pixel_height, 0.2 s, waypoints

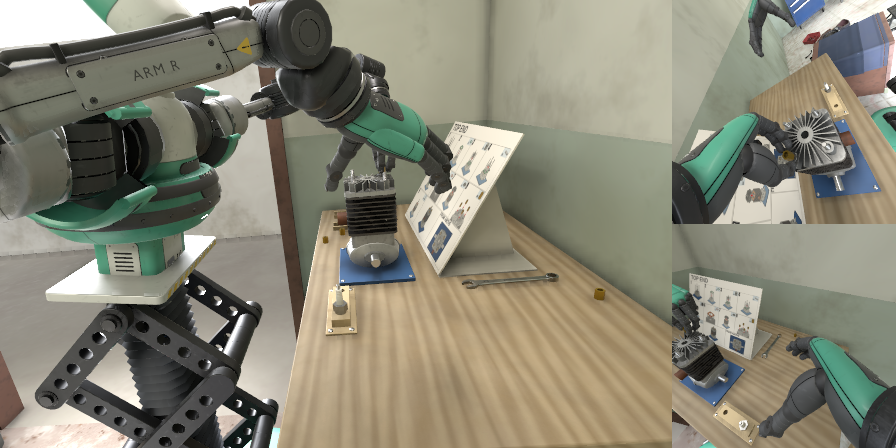R 50 96 474, -8 82 57, 99 0 14, 96, tips 15 -17 120, 21 111 121, 4 111 122, -13 112 119, -28 109 99. L 85 135 807, 0 100 1, -23 -1 97, 20, tips 15 -30 125, 23 -64 125, 6 -64 125, -10 -40 66, -22 -40 60. Base. Camera 347, -3 30 95, 100 9 0

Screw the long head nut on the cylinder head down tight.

R382178250t500500500i500501499m500499501l500500501 L380164213501406500499t500500500m500500500r500500500l500500500 B500500500
